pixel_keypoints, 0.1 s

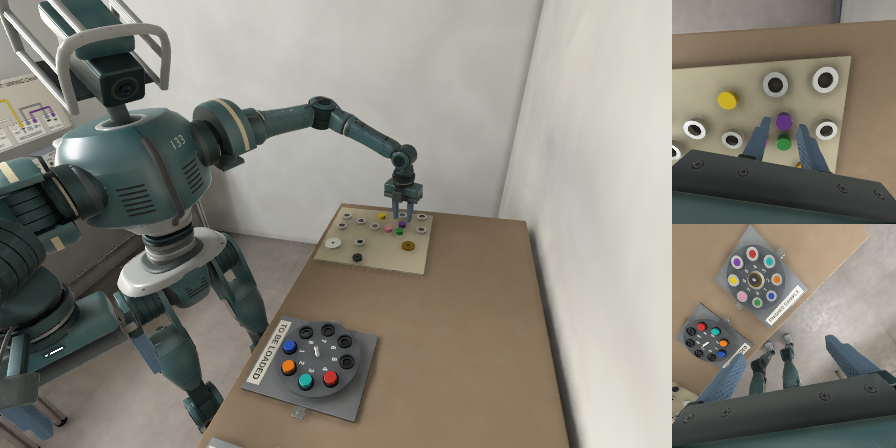R -283 203 417, 9 82 57, -78 41 -47, 110. L 217 -23 1130, 8 82 56, 82 26 -51, 37. Base. Camera 1542, -9 -82 -56

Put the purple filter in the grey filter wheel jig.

R211653500 L566440501 B500500500
